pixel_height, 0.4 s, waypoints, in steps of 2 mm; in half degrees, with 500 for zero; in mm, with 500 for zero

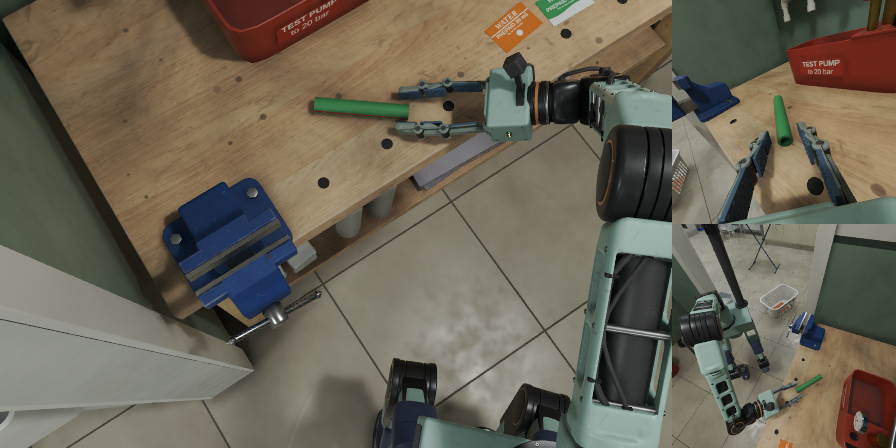R 113 931 429, -92 36 11, 12 0 99, 48. Camera 1813, -1 97 25, 100 1 0

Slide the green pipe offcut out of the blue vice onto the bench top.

R430102459499500488551
